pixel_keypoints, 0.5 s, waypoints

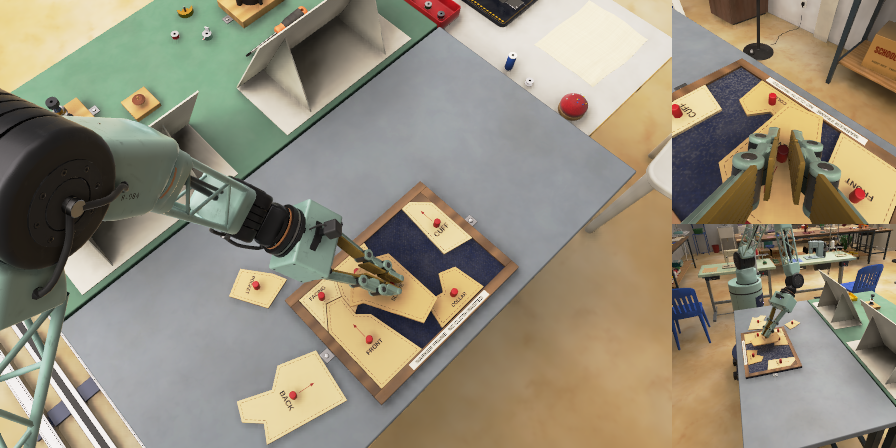R 101 112 1082, 76 40 51, -21 89 -40, 12. Base. Camera 1121, -3 -42 -91

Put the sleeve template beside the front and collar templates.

R520559525564603511560616516
